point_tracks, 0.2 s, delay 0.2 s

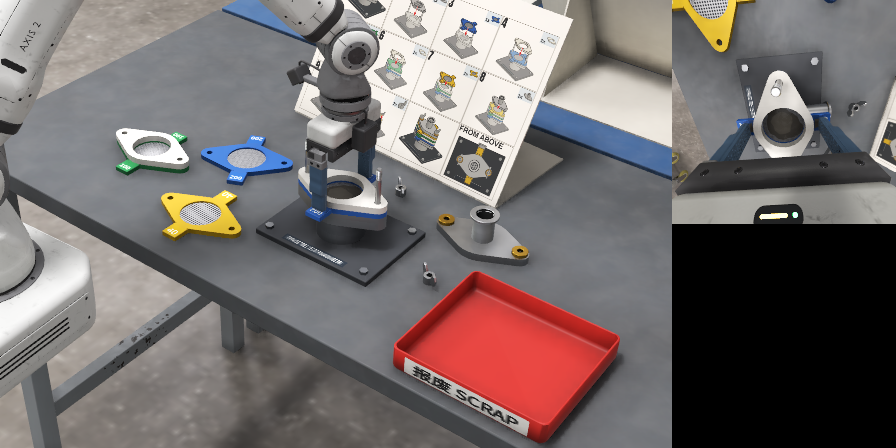R 9 -56 1581, -2 81 59, 60 -46 65, 98. Base. Camera 978, 2 -81 -59
0: (343.9, 110.3, 1.510)
1: (316.0, 202.2, 1.542)
2: (366.0, 165.8, 1.619)
base: (0.000, 0.000, 0.000)

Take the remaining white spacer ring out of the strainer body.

0: (343.2, 110.4, 1.510)
1: (324.2, 195.9, 1.555)
2: (357.2, 171.8, 1.606)
